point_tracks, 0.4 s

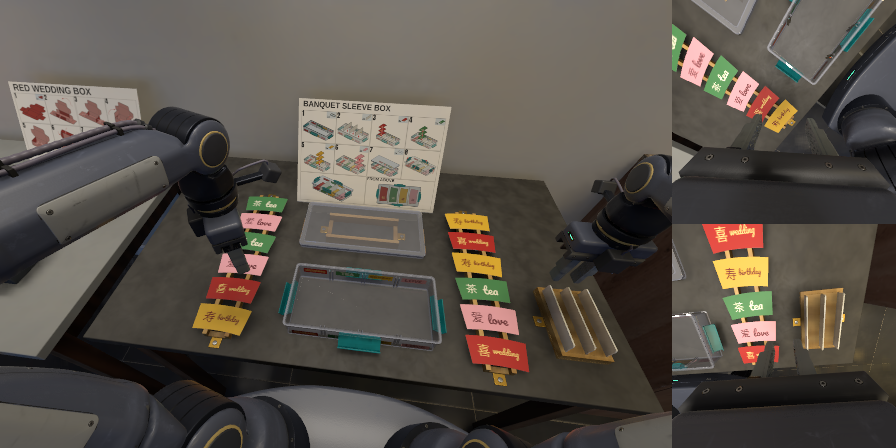R 435 95 548, -1 65 76, 99 10 -7, 27. L -173 48 517, 0 65 76, 39 69 -60, 62. Base. Camera 655, 0 -65 -76
0: (613.1, 233.4, 0.458)
1: (553.4, 272.1, 0.550)
2: (579.6, 274.9, 0.547)
10: (216.1, 201.8, 0.426)
11: (241.9, 268.2, 0.492)
12: (232.9, 233.2, 0.542)
base: (0.000, 0.000, 0.000)

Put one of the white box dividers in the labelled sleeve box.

0: (617.3, 265.5, 0.504)
1: (563.8, 296.4, 0.596)
2: (584.3, 298.6, 0.593)
10: (215.1, 254.9, 0.465)
11: (226.3, 311.4, 0.529)
12: (241.6, 272.3, 0.582)
